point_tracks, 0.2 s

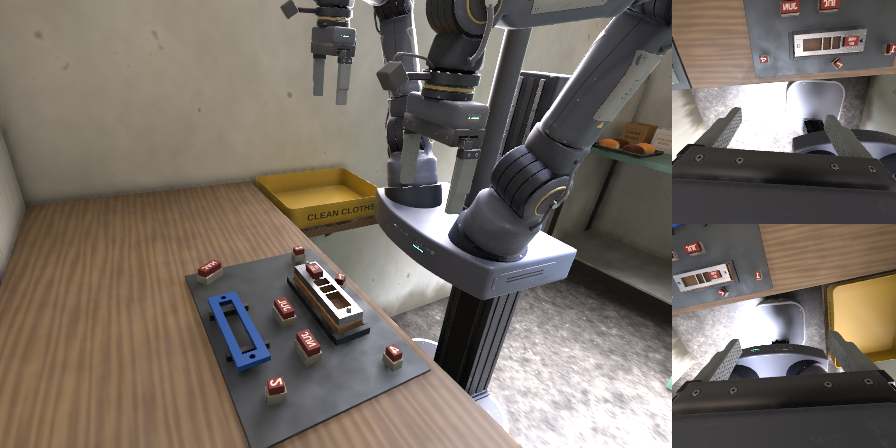R -14 -266 762, -7 90 44, -41 -42 81, 110. L 129 -50 519, -7 90 44, -36 -43 83, 104. Camera 1295, 7 -90 -43
0: (332.1, 26.9, 0.710)
1: (341.6, 97.8, 0.710)
2: (316.4, 88.7, 0.815)
10: (445.3, 97.4, 0.466)
11: (405.0, 173.1, 0.570)
12: (456.0, 204.9, 0.467)

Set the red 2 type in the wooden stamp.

0: (331.7, 26.7, 0.716)
1: (340.9, 97.0, 0.716)
2: (316.1, 88.1, 0.821)
10: (423.8, 118.7, 0.459)
11: (399.5, 196.2, 0.549)
12: (419.0, 221.4, 0.474)
